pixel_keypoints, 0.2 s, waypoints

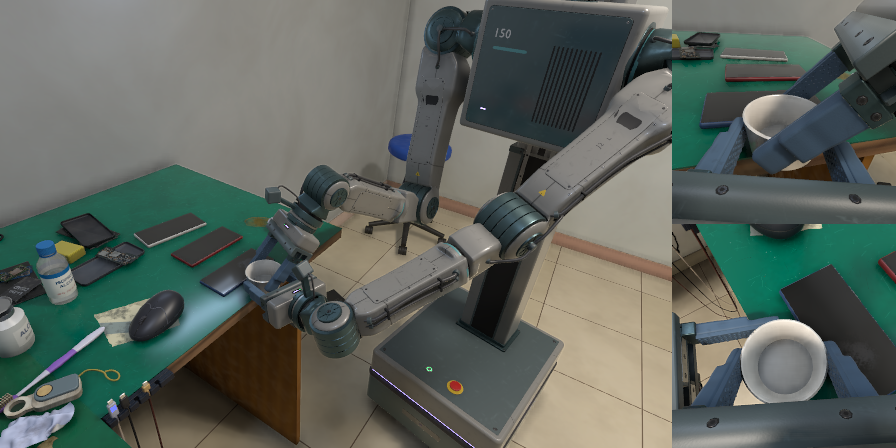R -141 98 800, -59 80 10, -52 -47 71, 70. L -136 110 800, -64 -28 71, 76 -30 57, 67. Camera 533, 5 -85 -52

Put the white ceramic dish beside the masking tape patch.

R463499499436591502420554497 L466621499453568507406599492
